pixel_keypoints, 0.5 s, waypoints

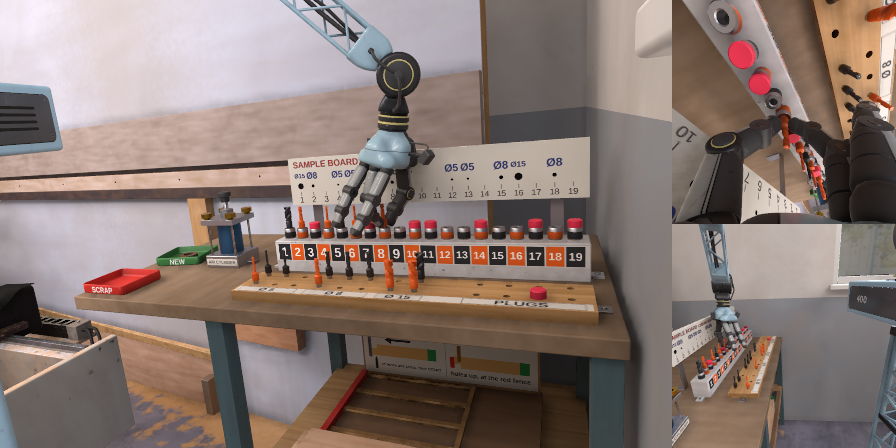R 100 -15 989, -6 95 30, -79 14 -60, 7, tips 0 -15 175, 30 102 174, 0 15 177, -30 99 175. Base. Camera 311, -10 -97 -20

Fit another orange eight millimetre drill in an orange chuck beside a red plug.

R553401500553486502542490498t500499500i500500499m500501500r500500500 B500500500
